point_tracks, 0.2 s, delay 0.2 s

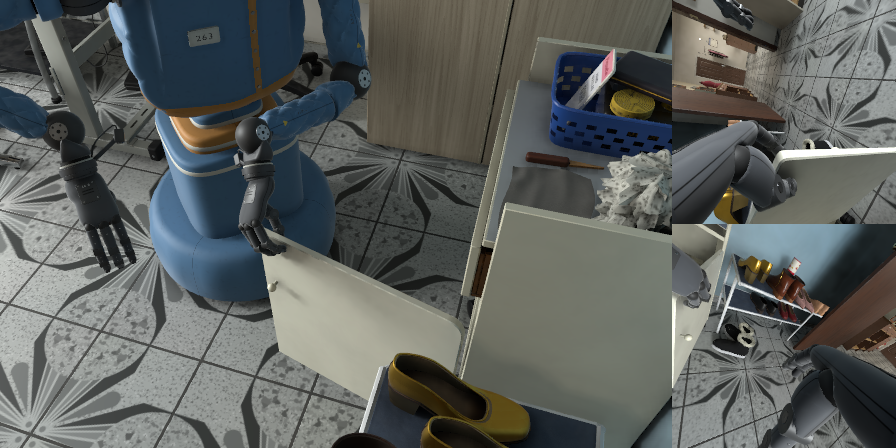R -418 28 1169, 2 68 74, 45 65 -61, 96, tips 17 -13 122, 29 106 123, 6 107 125, -18 107 121. L -121 38 1247, 54 72 44, 49 -69 54, 14, tips 18 -33 123, 25 -62 124, 6 -63 124, -14 -63 121. Camera 1477, -3 -68 -73
0: (97.2, 192.8, 1.080)
1: (109.9, 217.9, 1.204)
2: (123.9, 258.2, 1.133)
3: (0.017, -0.013, 0.122)
4: (0.029, 0.106, 0.123)
5: (0.006, 0.107, 0.125)
6: (-0.018, 0.107, 0.121)
10: (240.0, 198.0, 1.194)
11: (279.9, 235.9, 1.256)
12: (271.1, 247.4, 1.238)
13: (0.018, -0.033, 0.123)
14: (0.025, -0.062, 0.124)
15: (0.006, -0.063, 0.124)
16: (-0.014, -0.063, 0.121)

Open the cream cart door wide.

0: (97.2, 192.7, 1.080)
1: (109.9, 217.9, 1.204)
2: (123.9, 258.2, 1.133)
10: (220.0, 219.6, 1.157)
11: (261.8, 257.2, 1.219)
12: (254.4, 268.6, 1.200)
14: (0.025, -0.060, 0.124)
15: (0.006, -0.062, 0.124)
16: (-0.014, -0.062, 0.121)
